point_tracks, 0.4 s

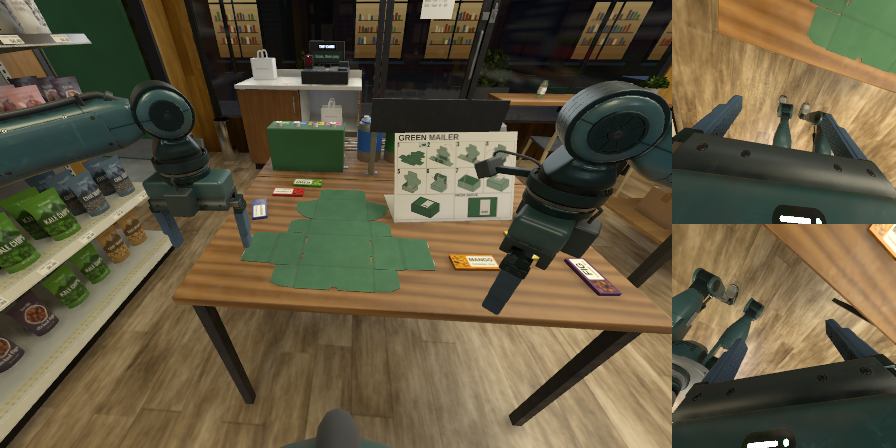R 242 75 358, -1 80 60, 71 -42 56, 110. L -215 26 444, 0 80 60, 100 0 -1, 110. Base. Head 0 37. Camera 535, 0 -80 -60
0: (553.3, 204.0, 0.286)
1: (491.4, 304.3, 0.322)
2: (522.8, 253.9, 0.395)
10: (186.6, 174.4, 0.372)
11: (248.1, 238.0, 0.444)
12: (173.1, 237.8, 0.445)
base: (0.000, 0.000, 0.000)
head: (0.007, 0.641)

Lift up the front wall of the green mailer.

0: (553.1, 203.8, 0.287)
1: (491.3, 304.0, 0.322)
2: (522.6, 253.7, 0.395)
10: (186.6, 174.4, 0.373)
11: (248.1, 238.0, 0.444)
12: (173.1, 237.7, 0.445)
base: (0.024, 0.006, -0.015)
